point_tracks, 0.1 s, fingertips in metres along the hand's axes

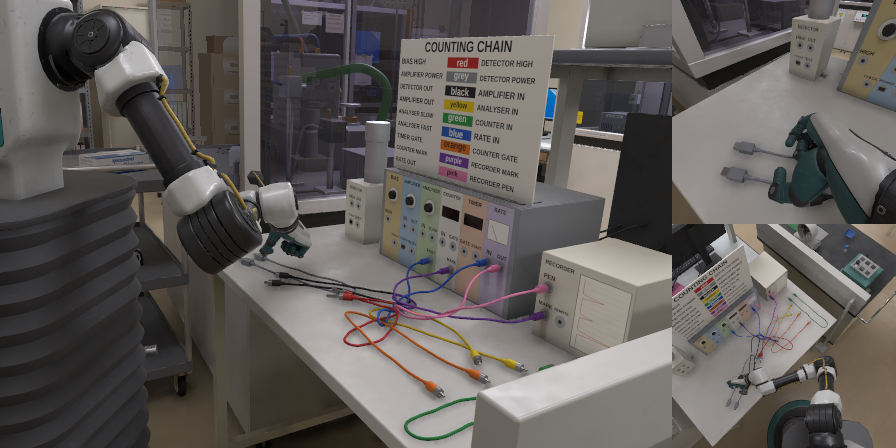R -137 68 1320, -45 70 56, 68 -14 72, 19, tips 17 23 106, 17 71 108, 6 43 74, -10 40 66, -21 40 59. Base. Camera 1266, 3 -96 -27
0: (296.9, 215.7, 1.253)
1: (269.2, 253.7, 1.307)
2: (281.9, 250.7, 1.334)
3 thumb: (0.017, 0.023, 0.106)
4 index: (0.017, 0.071, 0.108)
5 middle: (0.006, 0.043, 0.074)
6 ring: (-0.010, 0.040, 0.066)
7 little: (-0.021, 0.040, 0.059)
base: (0.000, 0.000, 0.000)

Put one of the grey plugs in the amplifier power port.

0: (297.1, 215.9, 1.253)
1: (269.5, 253.8, 1.307)
2: (282.1, 250.8, 1.334)
4 index: (0.017, 0.071, 0.107)
base: (-0.003, 0.010, 0.061)
